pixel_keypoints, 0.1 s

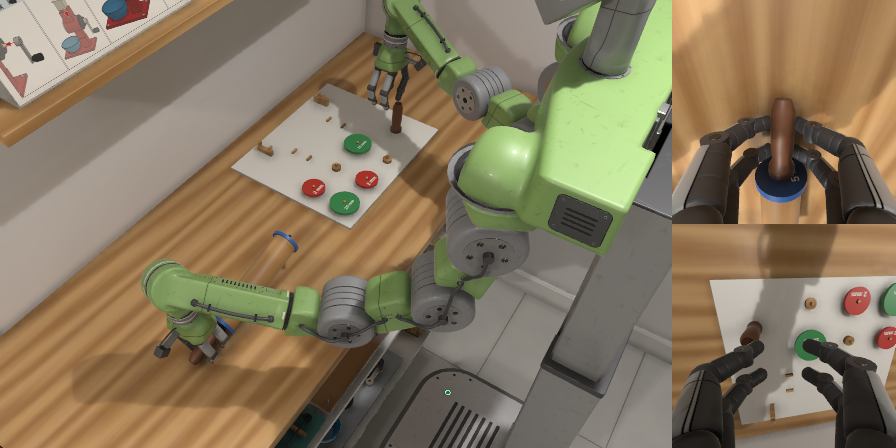R 129 -322 1678, -8 75 66, -57 51 -65, 42, tips 18 -29 147, 18 29 146, -18 29 146, -18 -28 147. L -264 241 1324, 8 54 84, -83 -43 36, 20, tips 18 16 146, 18 -20 145, -18 -19 146, -18 15 145. Base. Camera 1171, 1 -67 -74

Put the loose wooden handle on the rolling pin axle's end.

R559237507561288511548307512t500500500i500500500m500500500r500500500 L354643506367675503376683507t500478489i500532485m500533483r500470484 B500500500
